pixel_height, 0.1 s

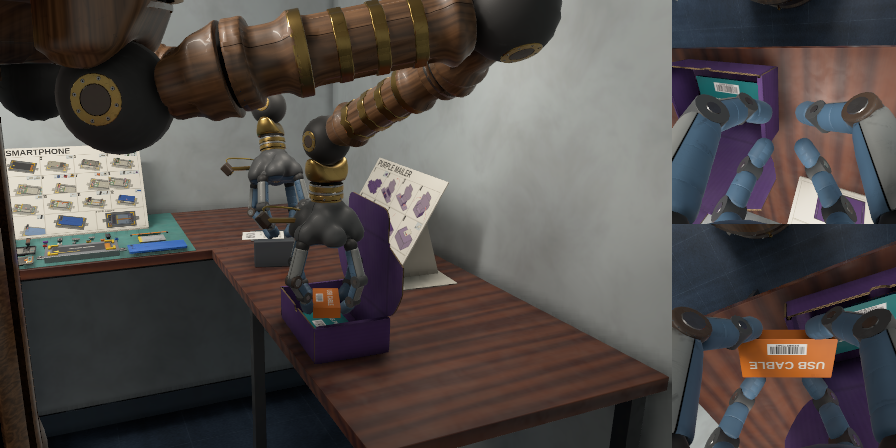R -15 406 1028, 0 100 -1, 68 1 74, 67, tips 0 -43 178, 42 -1 178, -1 44 178, -44 1 179. L -119 361 1327, 12 94 -32, -89 24 38, 40, tips 0 30 179, 30 0 179, 0 -30 179, -30 0 179. Base. Camera 538, 0 25 97, 100 -1 0

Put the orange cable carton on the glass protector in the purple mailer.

R321288131501485500485t500508497i491506497m506491497r511493496 L280228177500500500501t500500499i499500499m500500499r501500499 B500500500
